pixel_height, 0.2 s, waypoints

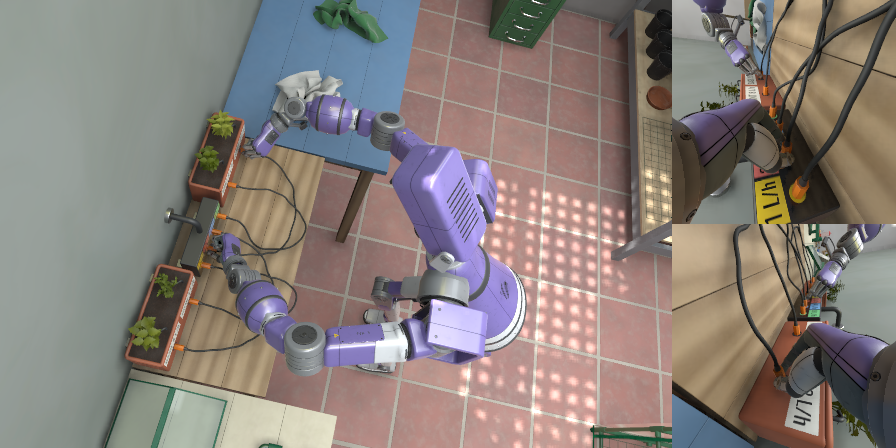R -96 1485 853, -72 67 14, -20 0 -98, 2, tips 15 35 124, 16 59 125, 7 45 62, -10 43 56. L -172 1487 510, -73 66 19, -25 1 -97, 2, tips 15 -34 124, 16 -58 125, 6 -45 62, -10 -44 55. Base. Camera 1541, 12 92 38, 99 -13 0

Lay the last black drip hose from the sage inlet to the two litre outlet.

R244148055500500500498t502518493i504480491m500500500r500500500 L210248054500499501498t502479492i504522491m500500500r500500500 B500500500
